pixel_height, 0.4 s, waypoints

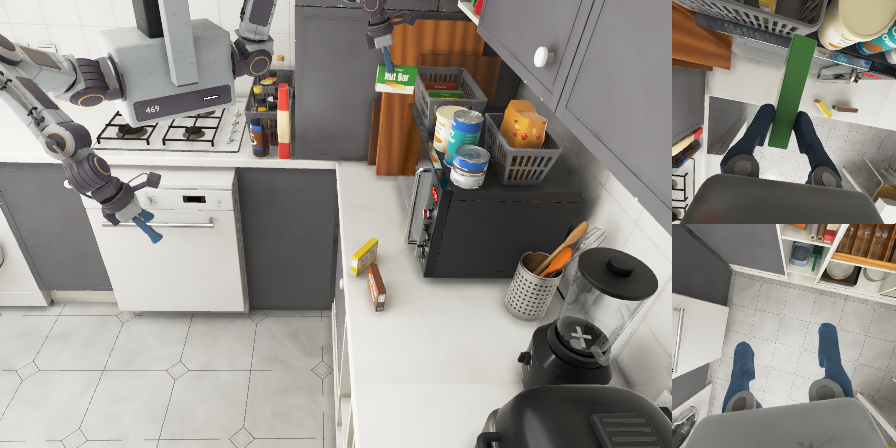R -376 651 816, 44 88 21, 48 -3 -88, 72. L 169 442 1319, 33 94 0, 0 0 -100, 20. Base. Camera 957, 3 61 79, 100 -5 0

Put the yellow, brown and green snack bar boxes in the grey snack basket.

R150226306 L441060520500494496480
